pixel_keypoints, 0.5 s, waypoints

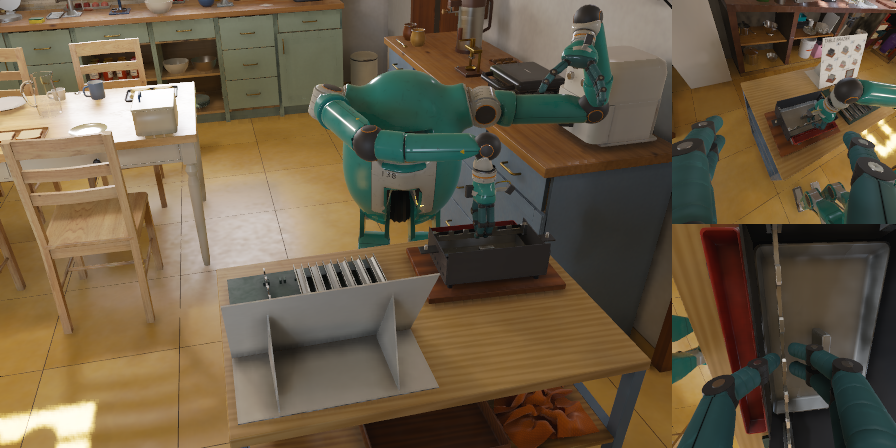R 384 18 1598, 3 90 43, 13 43 -89, 8, tips 0 -13 145, 12 13 146, -12 13 147. L 612 -339 1551, -29 92 -27, -95 -24 21, 126, tips 0 75 145, 12 -74 147, -12 -74 147. Base. Camera 940, -3 -86 -51

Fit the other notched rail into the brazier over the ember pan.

R626429476621488478623497473t500500500i500500500m500500500 L742246500 B500500500
